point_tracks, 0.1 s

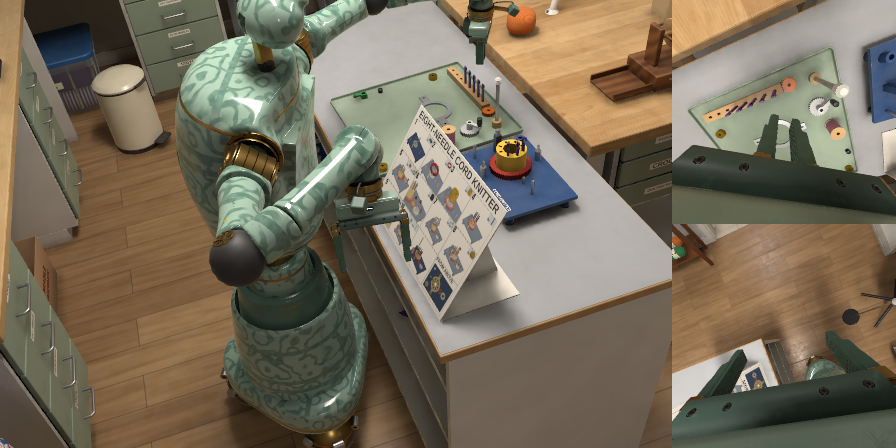R 72 66 1332, 16 94 31, -98 17 -3, 110. L 398 -459 1985, 13 73 67, -28 68 -68, 17. Base. Camera 1241, -12 -73 -68
0: (364.6, 197.0, 1.296)
1: (408.5, 252.5, 1.334)
2: (339.3, 264.8, 1.331)
10: (479.8, 16.4, 1.904)
11: (478.6, 60.0, 1.973)
12: (480.5, 53.1, 1.998)
base: (0.000, 0.000, 0.000)

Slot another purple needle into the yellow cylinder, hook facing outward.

0: (364.8, 197.1, 1.296)
1: (408.6, 252.7, 1.334)
2: (339.5, 264.9, 1.331)
10: (472.5, 12.1, 1.959)
11: (473.4, 54.6, 2.027)
12: (471.3, 48.0, 2.054)
